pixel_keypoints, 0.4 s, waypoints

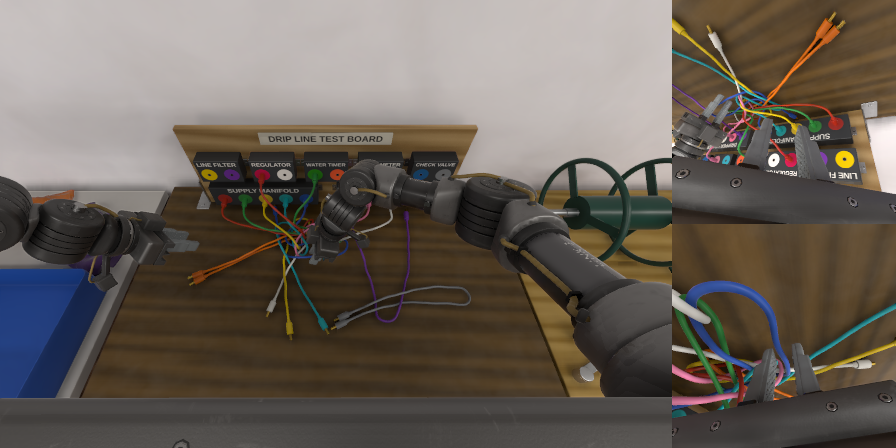R -59 85 772, -37 56 74, 4 81 -59, 20. L -317 36 612, 37 12 92, -77 -52 37, 28. Base. Head 0 54. Camera 724, 0 -58 -81

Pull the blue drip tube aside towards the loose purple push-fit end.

R493510500477539495477553505 L293517500 B500500500
